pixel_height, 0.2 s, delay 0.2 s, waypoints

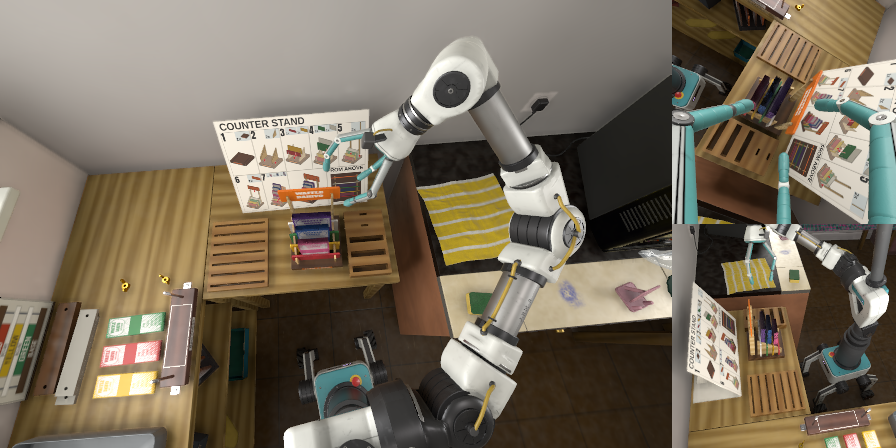R 21 528 314, -50 86 -6, -7 2 100, 89, tips 0 -51 200, 44 25 200, -44 25 199. Camera 890, 0 93 37, 100 0 0

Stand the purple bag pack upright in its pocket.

done
